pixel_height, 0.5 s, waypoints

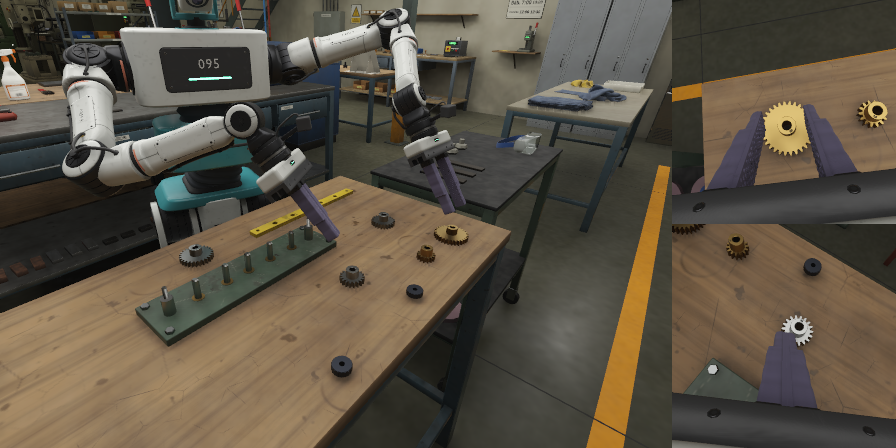R -3 354 620, 60 79 -14, -24 0 -97, 0. L 278 359 768, 42 82 -39, -67 0 -74, 44. Base. Camera 443, 1 48 88, 100 -2 0

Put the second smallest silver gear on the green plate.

R338240084500495500540 L453204084 B500500500
